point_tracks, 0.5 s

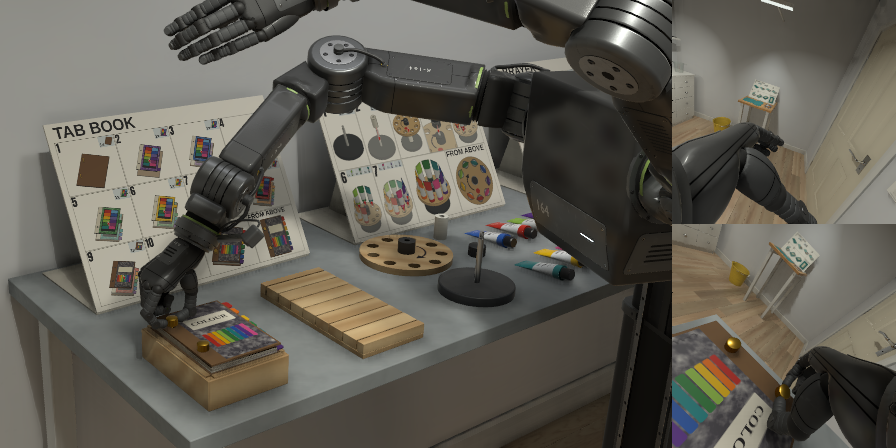R -225 138 1270, -5 94 35, -73 21 -65, 6, tips 15 26 91, 15 52 92, 6 37 62, -8 33 56, -18 33 50. L -142 -206 977, -81 35 47, 38 -31 87, 81, tips 13 10 103, 18 -89 104, 3 -90 105, -11 -90 102, -24 -88 86. Base. Camera 643, 4 -94 -35
0: (167.9, 242.8, 1.228)
1: (177.3, 322.2, 1.278)
2: (161.2, 327.5, 1.261)
3: (0.015, 0.026, 0.091)
4: (0.015, 0.052, 0.092)
5: (0.006, 0.037, 0.062)
6: (-0.008, 0.033, 0.056)
7: (-0.018, 0.033, 0.050)
10: (289.6, -29.0, 0.921)
11: (222.7, 20.4, 1.021)
12: (174.2, 32.4, 0.933)
13: (0.013, 0.010, 0.103)
14: (0.018, -0.089, 0.104)
15: (0.003, -0.090, 0.105)
16: (-0.011, -0.090, 0.102)
17: (-0.024, -0.088, 0.086)
base: (0.000, 0.000, 0.000)

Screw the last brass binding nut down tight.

0: (167.9, 241.6, 1.229)
1: (177.5, 323.8, 1.271)
2: (162.5, 324.0, 1.269)
3: (0.017, 0.045, 0.079)
4: (0.019, 0.033, 0.079)
5: (0.006, 0.037, 0.060)
6: (-0.008, 0.034, 0.052)
7: (-0.018, 0.033, 0.048)
10: (289.9, -29.0, 0.921)
11: (222.9, 20.3, 1.021)
12: (174.3, 32.1, 0.933)
